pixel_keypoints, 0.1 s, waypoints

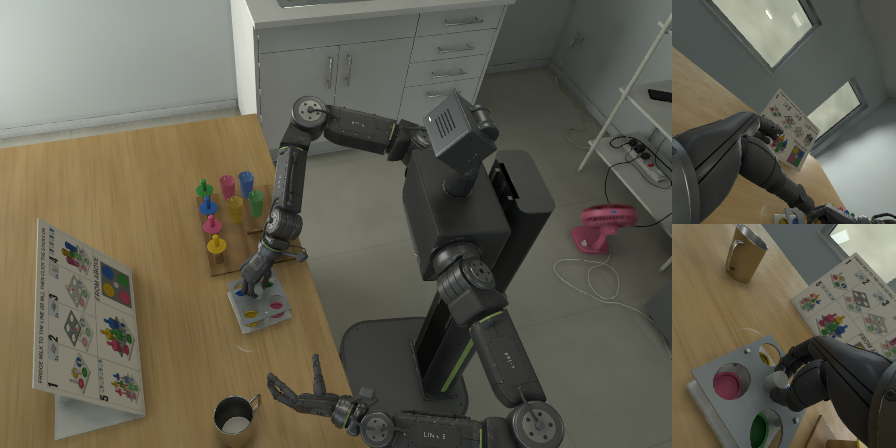R -198 168 1379, -6 63 77, -74 49 -47, 16, tips 12 26 104, 21 55 105, 6 54 105, -8 35 47, -18 35 43. L -85 292 1089, -46 -71 53, 88 -31 35, 81, tips 13 10 103, 18 -89 104, 3 -90 105, -11 -90 102, -24 -88 86. Base. Camera 1260, 8 -63 -77

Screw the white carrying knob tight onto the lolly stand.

R420556500426596494418597505t502519493i498490497m499491496r499501500l500500500 L483793499479699500434729499 B500501500
